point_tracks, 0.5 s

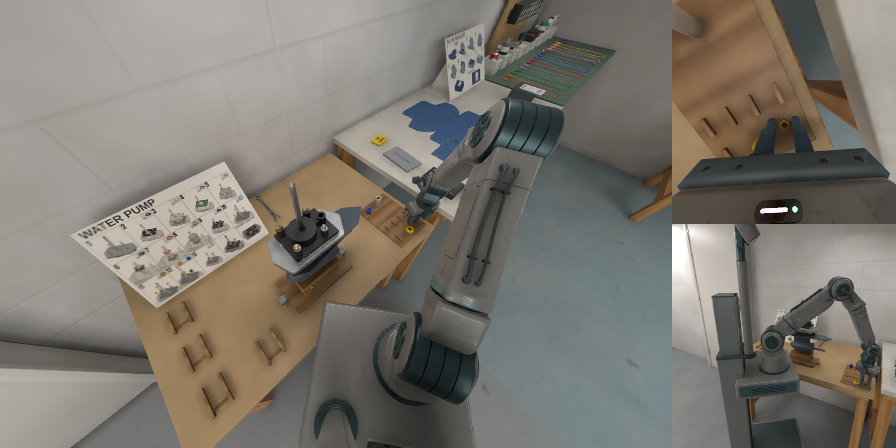R 310 -17 899, -4 49 87, 93 -30 21, 22. Base. Head 9 55. Camera 739, 0 -58 -82
0: (423.9, 201.8, 0.795)
1: (407.7, 220.4, 0.895)
2: (416.8, 217.3, 0.904)
base: (0.000, 0.000, 0.000)
head: (0.153, 0.958)

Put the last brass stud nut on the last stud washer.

0: (424.6, 200.1, 0.788)
1: (409.7, 218.6, 0.889)
2: (416.1, 216.5, 0.895)
